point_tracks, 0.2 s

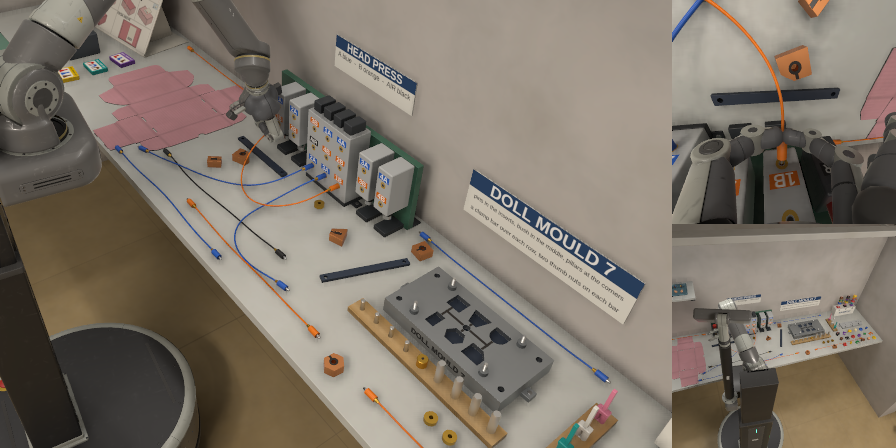R -195 -256 1831, 3 54 84, -59 -67 45, 0, tips 0 -13 159, 30 125 156, 0 7 161, -30 126 156. Base. Camera 1107, 6 -75 -66
0: (259.8, 101.9, 1.729)
1: (267.3, 133.7, 1.826)
2: (263.4, 129.4, 1.835)
3: (0.000, -0.013, 0.159)
4: (0.030, 0.125, 0.156)
5: (0.000, 0.007, 0.161)
6: (-0.030, 0.126, 0.156)
base: (0.000, 0.000, 0.000)

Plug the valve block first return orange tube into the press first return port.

0: (260.3, 99.4, 1.725)
1: (268.0, 131.4, 1.822)
2: (264.1, 127.0, 1.831)
3: (0.000, 0.000, 0.151)
5: (0.000, -0.012, 0.148)
6: (-0.030, 0.126, 0.155)
